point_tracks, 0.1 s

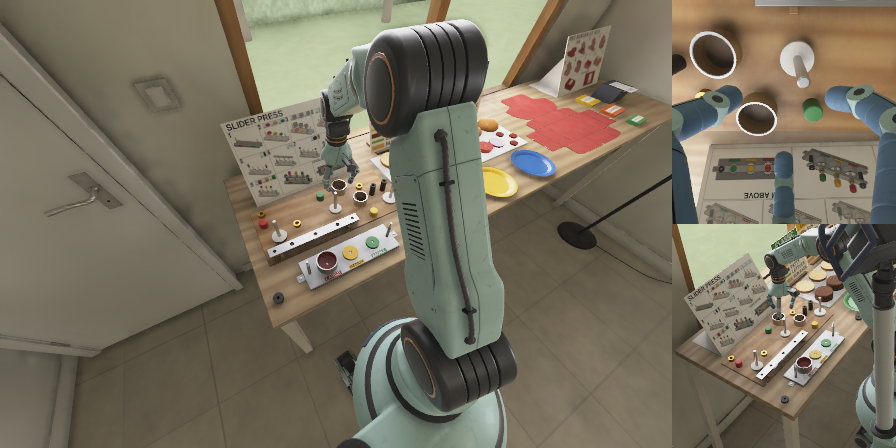R 3 -150 763, 0 59 81, -100 -3 3, 74, tips 0 -45 146, 38 23 146, -39 22 146. Base. Head -30 55. Camera 670, 0 -58 -82
0: (335.7, 148.7, 0.665)
1: (349.5, 179.2, 0.761)
2: (322.0, 178.5, 0.764)
3: (0.000, -0.045, 0.146)
4: (0.038, 0.023, 0.146)
5: (-0.039, 0.022, 0.146)
base: (0.000, 0.000, 0.000)
head: (-0.524, 0.955)

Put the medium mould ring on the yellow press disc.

0: (337.4, 141.0, 0.696)
1: (350.5, 171.1, 0.793)
2: (324.0, 170.4, 0.796)
